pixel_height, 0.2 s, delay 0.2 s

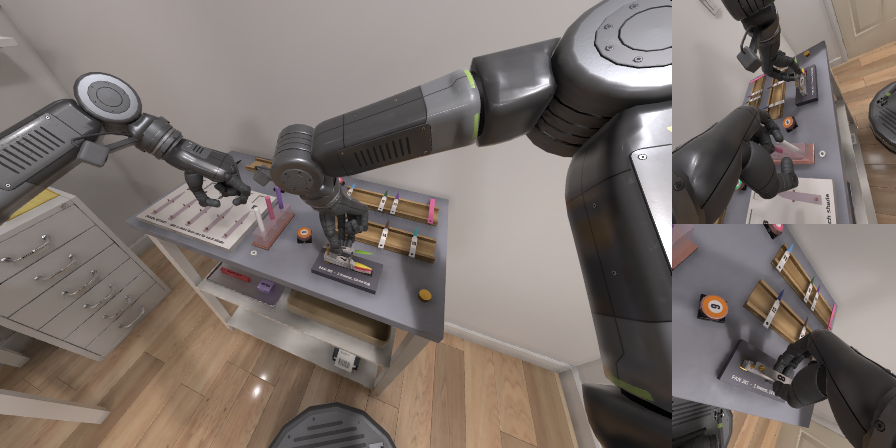R 19 365 299, 13 93 -34, 50 24 83, 11, tips 14 33 124, 24 58 126, 6 59 125, -10 41 63, -21 40 57. L -217 308 355, 6 100 0, -100 6 -8, 13, tips 17 -27 106, 18 -67 107, 7 -43 74, -9 -40 66, -21 -39 59. Base. Head -8 38. Camera 448, 1 71 71, 100 -2 0

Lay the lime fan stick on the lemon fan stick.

R342248075521494518489t500503499i500498500m500499499r500500500l501500500 L228205139500500500501t500500500i499500500m500500500r500500500l500500500 B500500500 E500500
